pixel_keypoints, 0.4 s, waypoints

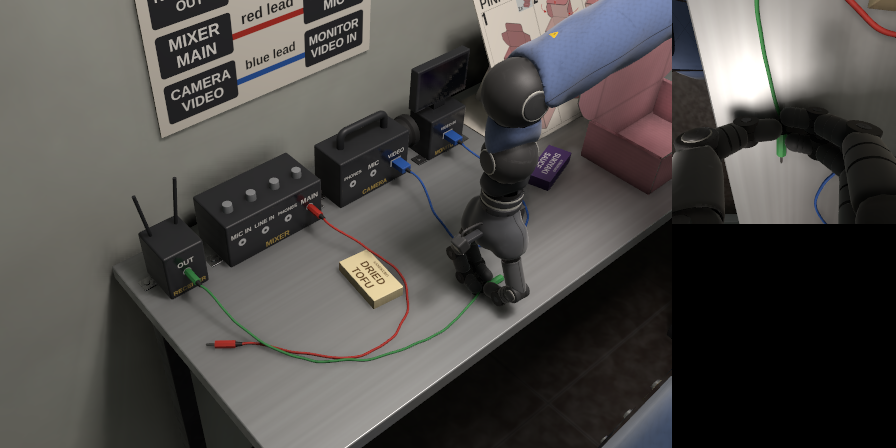R 234 103 1215, 0 74 67, -56 -56 61, 0, tips 0 -14 157, 15 5 159, -15 12 159. Base. Camera 903, 0 -73 -68

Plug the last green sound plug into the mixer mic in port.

R659489482653581483644569483t500503499i500497499m500497500 B500500500
